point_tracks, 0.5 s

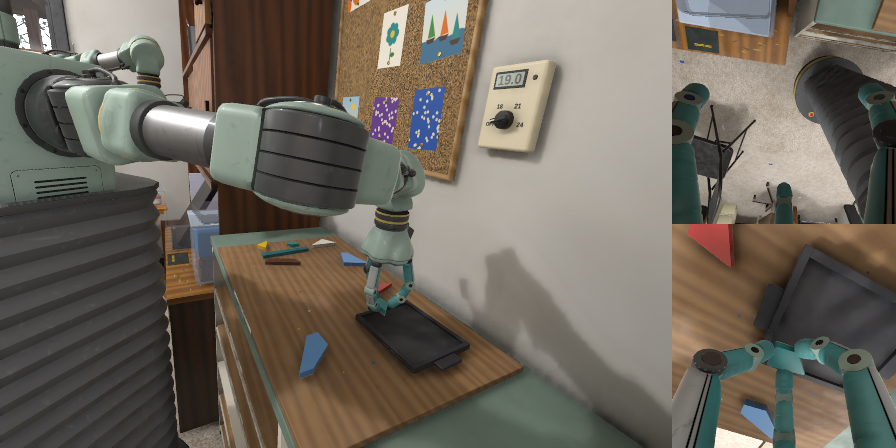R 86 146 608, -8 95 30, 43 30 -85, 24, tips 0 -19 146, 18 10 146, -17 10 146. L -548 -250 948, -8 95 29, 91 19 -37, 142, tips 0 82 147, 71 -41 147, -71 -41 147. Base. Camera 374, 8 -95 -29
0: (387.5, 240.5, 0.572)
1: (373.6, 293.0, 0.626)
2: (386.1, 304.6, 0.589)
3: (0.000, -0.019, 0.146)
4: (0.018, 0.010, 0.146)
5: (-0.017, 0.010, 0.146)
10: (149.6, 97.4, 0.913)
11: (172.6, 142.5, 0.918)
12: (135.0, 137.7, 0.978)
13: (0.000, 0.082, 0.147)
14: (0.071, -0.041, 0.147)
15: (-0.071, -0.041, 0.147)
base: (0.000, 0.000, 0.000)

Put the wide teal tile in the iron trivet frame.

0: (386.1, 250.6, 0.580)
1: (374.5, 303.8, 0.627)
2: (382.8, 311.7, 0.602)
3: (0.000, -0.017, 0.145)
4: (0.015, 0.008, 0.145)
5: (-0.013, 0.009, 0.145)
10: (149.5, 97.4, 0.913)
11: (172.5, 142.5, 0.918)
12: (135.0, 137.7, 0.978)
